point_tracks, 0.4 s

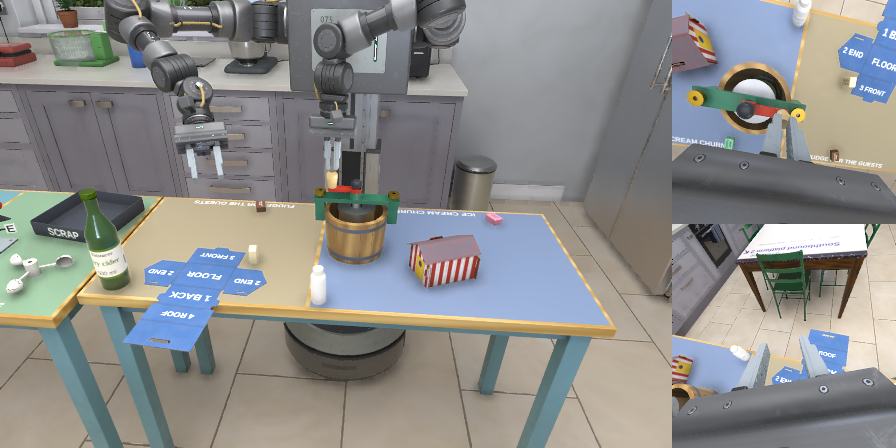R -277 -107 945, 25 90 -37, -95 16 -27, 42. L -10 -150 1103, -2 92 40, -99 -8 11, 9. Base. Camera 702, 1 -85 -52
0: (199.0, 128.0, 0.989)
1: (221.2, 171.6, 0.953)
2: (191.7, 175.2, 0.937)
10: (332.3, 115.0, 1.055)
11: (325.6, 163.0, 1.105)
12: (336.8, 163.7, 1.101)
base: (0.000, 0.000, 0.000)

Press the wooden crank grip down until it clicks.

0: (199.1, 128.0, 0.989)
1: (221.3, 171.6, 0.953)
2: (191.8, 175.2, 0.937)
10: (332.2, 115.9, 1.056)
11: (327.0, 163.9, 1.105)
12: (335.3, 164.4, 1.103)
